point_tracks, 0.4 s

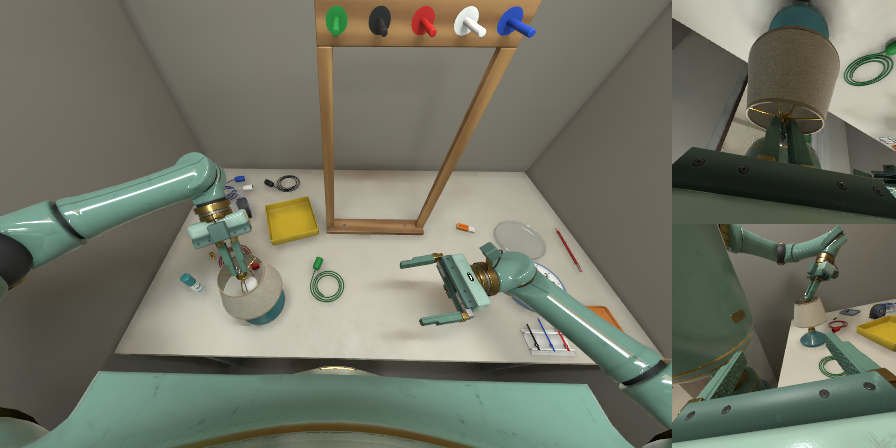R 163 137 461, -99 16 -2, -14 -77 62, 110. L -219 99 502, 26 93 25, 92 -32 25, 11. Base. Camera 670, 0 -61 -80
0: (471.1, 279.8, 0.464)
1: (426.9, 322.4, 0.420)
2: (404.0, 261.7, 0.501)
10: (216.5, 216.6, 0.472)
11: (244.4, 264.4, 0.506)
12: (230.2, 269.5, 0.499)
base: (0.000, 0.000, 0.000)

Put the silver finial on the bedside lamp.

0: (471.2, 279.8, 0.464)
1: (427.0, 322.4, 0.421)
2: (404.1, 261.7, 0.502)
10: (216.7, 216.7, 0.471)
11: (247.4, 263.6, 0.507)
12: (227.7, 270.7, 0.496)
